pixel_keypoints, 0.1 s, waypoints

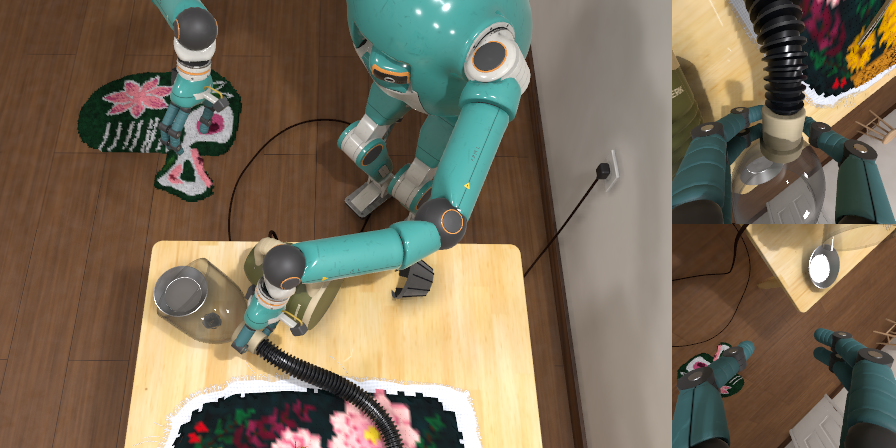R -286 -172 1326, -20 69 69, -54 52 -67, 66, tips 0 -42 146, 12 41 146, -12 41 146. L -158 215 1273, -32 62 71, -53 50 -68, 34, tips 0 25 145, 12 -26 146, -12 -27 146. Camera 1354, 0 -43 -90

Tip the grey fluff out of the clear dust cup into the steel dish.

R357291500369354500339382500t500500499i500500500m500500500 L430615500407678503421658495t500472488i500523492m500523492
